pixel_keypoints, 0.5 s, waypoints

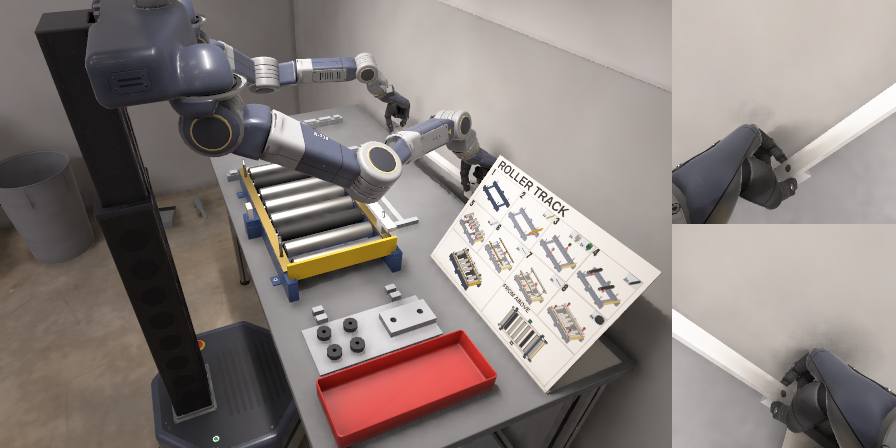R 366 -103 1230, 2 79 62, 90 -28 33, 9, tips 16 30 124, 16 63 125, 7 45 62, -10 43 56, -22 42 51. L 198 -318 1511, 1 79 62, -90 27 -33, 9, tips 15 -29 124, 15 -62 125, 7 -45 63, -10 -42 56, -22 -42 51. Base. Camera 794, -1 -79 -61

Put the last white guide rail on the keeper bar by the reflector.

R643381499632442500638440498t502521493i503479493m500499501r500500500l500500500 L562302499556354500562353498t502479493i504521493m500500500r500500501l501501501 B447531499
